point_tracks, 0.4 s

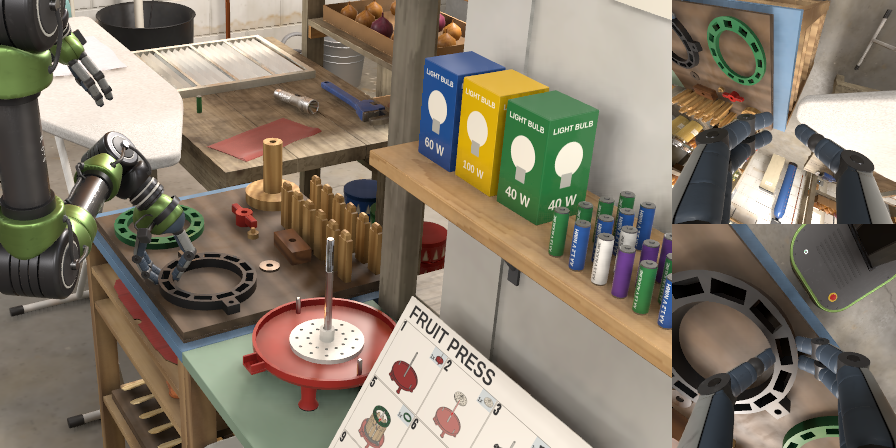R -304 89 1849, 6 89 44, -99 1 11, 18, tips 0 -16 144, 12 18 146, -12 20 145. L -482 -261 2091, 50 78 37, -47 -12 88, 24, tips 0 21 146, 12 -20 147, -12 -20 147. Base. Camera 1773, 3 -89 -46
0: (157.2, 212.3, 1.796)
1: (176.6, 272.1, 1.847)
2: (156.3, 272.2, 1.851)
3: (0.000, -0.016, 0.144)
4: (0.012, 0.018, 0.146)
5: (-0.012, 0.020, 0.145)
10: (63.3, 45.0, 2.047)
11: (95.6, 94.9, 2.111)
12: (101.3, 95.0, 2.072)
13: (0.000, 0.021, 0.146)
14: (0.012, -0.020, 0.147)
15: (-0.012, -0.020, 0.147)
base: (0.000, 0.000, 0.000)

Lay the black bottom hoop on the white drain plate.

0: (155.7, 190.7, 1.777)
1: (171.5, 251.7, 1.829)
2: (159.2, 251.9, 1.831)
3: (0.000, 0.013, 0.128)
4: (0.012, -0.009, 0.134)
5: (-0.012, 0.001, 0.138)
10: (63.1, 45.0, 2.047)
11: (95.4, 94.8, 2.111)
12: (101.2, 95.0, 2.072)
13: (0.000, 0.020, 0.146)
